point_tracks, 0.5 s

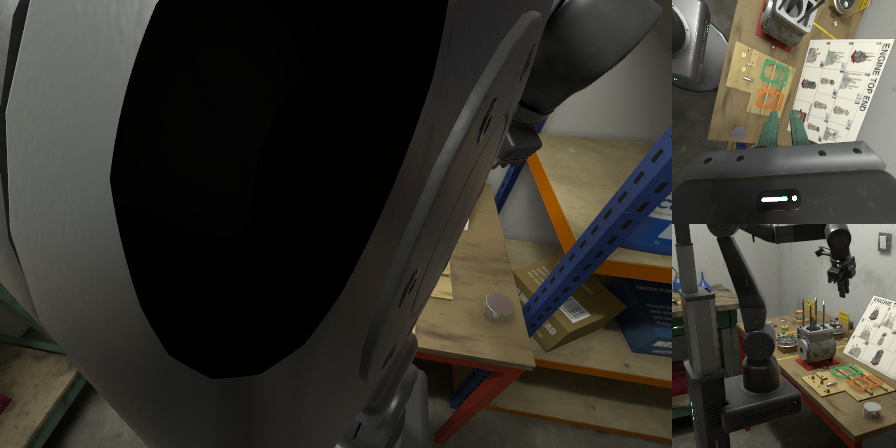R 187 -96 501, -21 37 90, -23 -92 32, 16. Base. Head 9 46. Camera 1517, 0 -70 -72
0: (510.0, 108.0, 0.392)
1: (459.7, 171.5, 0.495)
2: (451.5, 151.6, 0.507)
base: (0.000, 0.000, 0.000)
head: (0.151, 0.800)

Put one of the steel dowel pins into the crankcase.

0: (476.0, 106.4, 0.420)
1: (441.9, 169.9, 0.521)
2: (424.0, 156.5, 0.526)
head: (0.148, 0.798)
